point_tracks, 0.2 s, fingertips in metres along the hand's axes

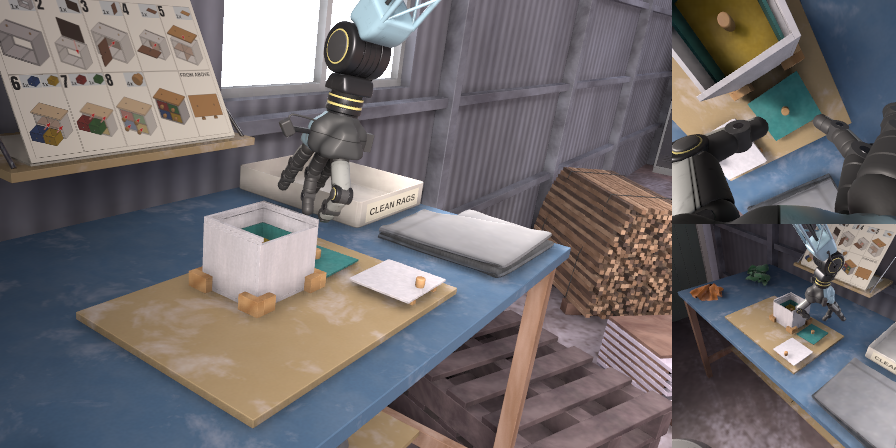R -31 -18 1075, -23 93 27, -34 -34 88, 60, tips 0 -31 157, 30 124 157, 0 51 178, -30 125 157. Camera 1246, 10 -94 -33
0: (333.5, 144.9, 1.043)
1: (324.8, 220.0, 1.040)
2: (310.1, 205.1, 1.109)
3 thumb: (0.000, -0.031, 0.157)
4 index: (0.030, 0.124, 0.157)
5 middle: (0.000, 0.051, 0.178)
6 ring: (-0.030, 0.125, 0.157)

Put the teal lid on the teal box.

0: (333.4, 167.6, 1.062)
1: (322.6, 240.1, 1.063)
2: (311.0, 226.2, 1.125)
3 thumb: (0.000, -0.032, 0.158)
5 middle: (0.000, 0.039, 0.168)
6 ring: (-0.030, 0.125, 0.156)
